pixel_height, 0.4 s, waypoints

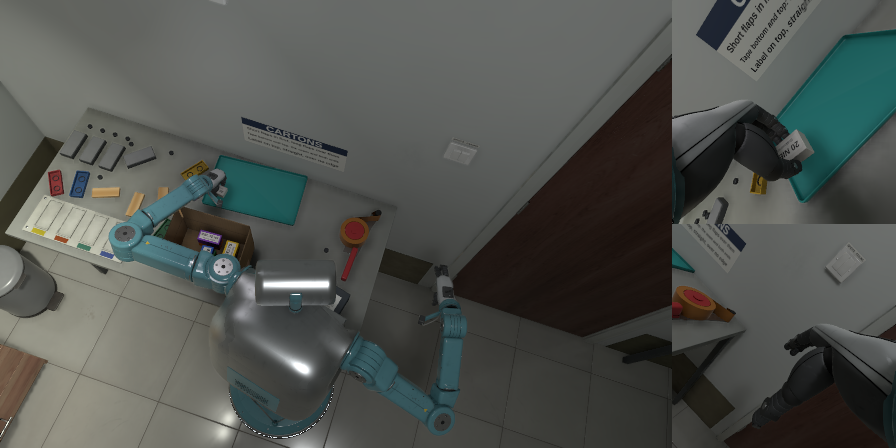R 464 1566 479, 3 94 34, 10 -34 93, 96, tips 15 -12 123, 21 106 124, 4 106 126. L -303 1664 864, -5 100 4, -35 2 -94, 30, tips 14 -21 124, 21 -66 126, 5 -68 125. Base. Camera 1758, 7 91 40, 100 -8 0

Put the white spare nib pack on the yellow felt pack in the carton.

R435285192t500500501i500499500m500500500 L222191177500550500485t502487497i500509498m500502499 B500500500
